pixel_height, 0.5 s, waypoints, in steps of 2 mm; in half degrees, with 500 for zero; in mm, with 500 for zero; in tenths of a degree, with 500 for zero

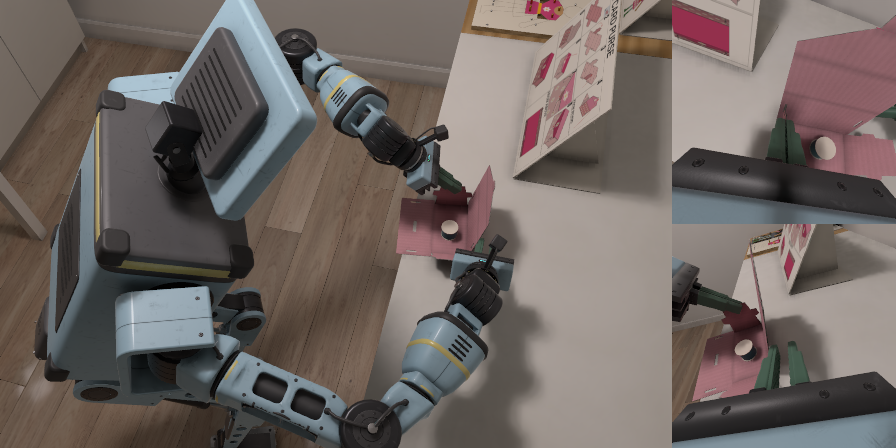R 211 1196 726, 24 49 84, 96 0 -28, 13. L 162 1200 882, 71 70 -10, -14 0 -99, 0. Base. Camera 2050, -7 83 55, 100 8 0

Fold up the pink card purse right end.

R481273416495487501576 L454187423500500500499 B500500500
